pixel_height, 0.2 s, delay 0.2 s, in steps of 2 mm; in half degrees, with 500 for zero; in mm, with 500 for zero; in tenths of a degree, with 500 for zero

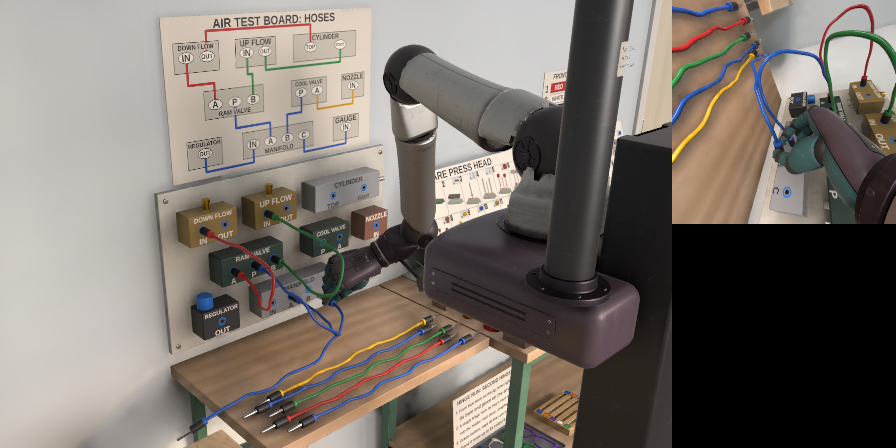R -9 653 1297, -48 79 39, -76 -14 -64, 1, tips 17 36 124, 17 60 125, 7 45 62, -10 43 56, -22 42 51. Base. Camera 1604, 0 35 94, 100 0 0

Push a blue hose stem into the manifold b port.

R327296475499498500499t502518493i502482493m500500500r500500500l501500501 B500500500
